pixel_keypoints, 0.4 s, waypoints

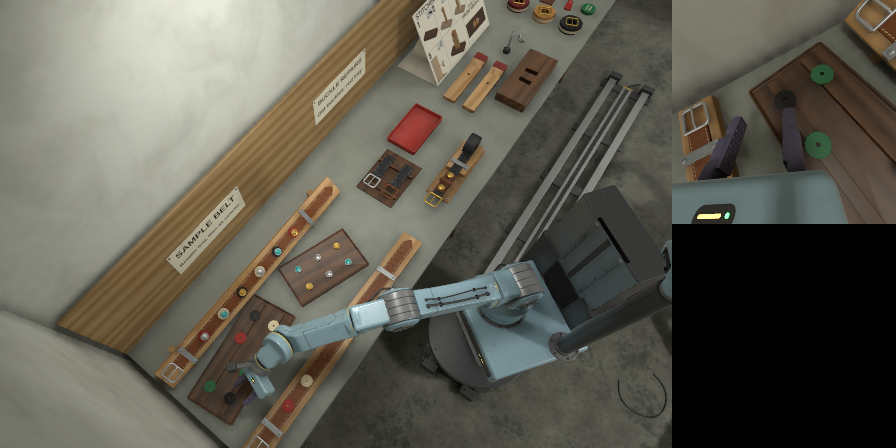R -274 455 1295, -67 68 30, -57 -72 39, 45. Base. Camera 1419, -5 -44 -89

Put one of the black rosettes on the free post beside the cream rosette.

R421714504395759509388725510
